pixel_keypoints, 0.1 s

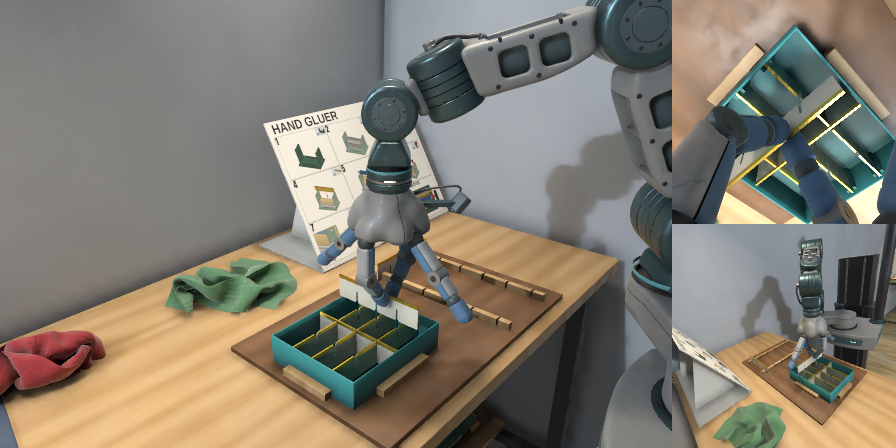R 72 98 804, 2 92 38, -69 29 -67, 0, tips 0 -7 156, 124 0 138, 0 8 157, -124 0 138. Camera 497, -2 -92 -38

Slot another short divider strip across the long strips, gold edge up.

R551493506555604507544614503t500512493i500500500m500485491r500500500
